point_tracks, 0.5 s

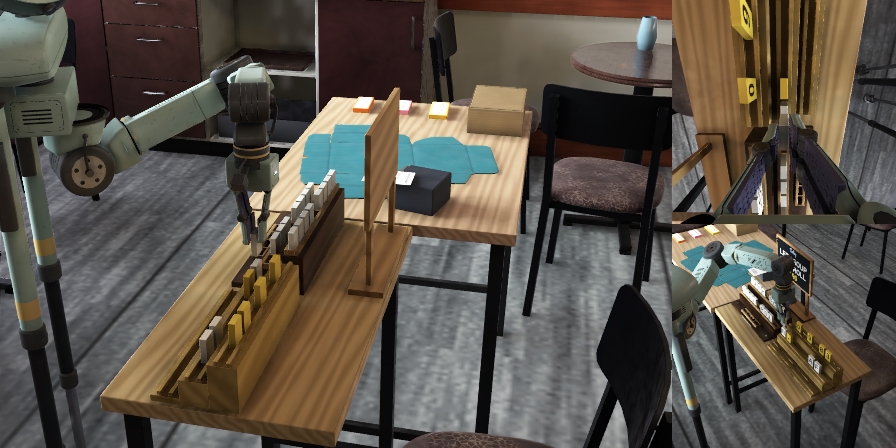R -147 15 1593, 0 91 42, -97 -10 21, 11. Base. Camera 852, 0 -90 -43
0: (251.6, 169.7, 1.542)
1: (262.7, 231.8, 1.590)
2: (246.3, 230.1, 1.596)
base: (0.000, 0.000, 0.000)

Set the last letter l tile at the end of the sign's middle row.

0: (264.7, 172.4, 1.618)
1: (274.2, 231.4, 1.667)
2: (259.8, 229.8, 1.673)
